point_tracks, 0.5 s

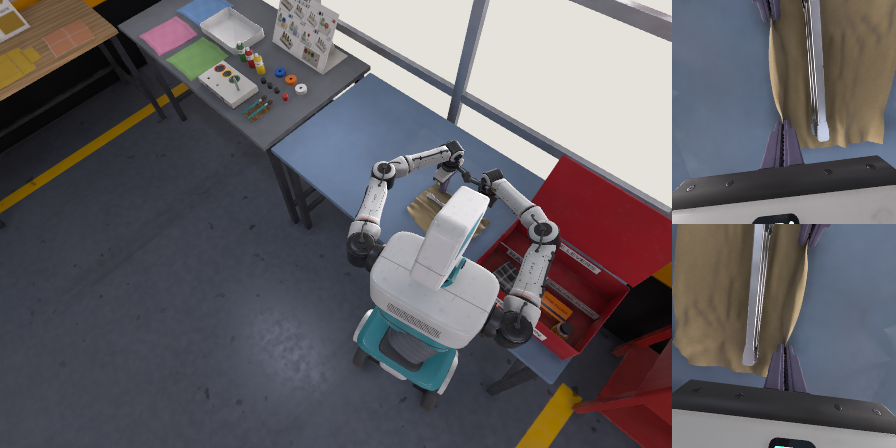R 578 -36 1651, 8 48 87, 71 -64 29, 3. L 459 -148 1723, 8 48 87, -72 63 -29, 3. Base. Camera 1489, -8 -48 -87
0: (482.3, 198.7, 1.547)
1: (473.7, 216.1, 1.648)
2: (477.1, 212.6, 1.655)
10: (446.6, 172.0, 1.618)
11: (440.3, 190.1, 1.720)
12: (443.6, 186.9, 1.727)
base: (0.000, 0.000, 0.000)

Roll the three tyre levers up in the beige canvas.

0: (480.0, 200.6, 1.533)
1: (473.1, 216.3, 1.638)
2: (476.7, 212.5, 1.643)
10: (443.7, 173.2, 1.602)
11: (439.7, 189.5, 1.708)
12: (442.8, 186.4, 1.711)
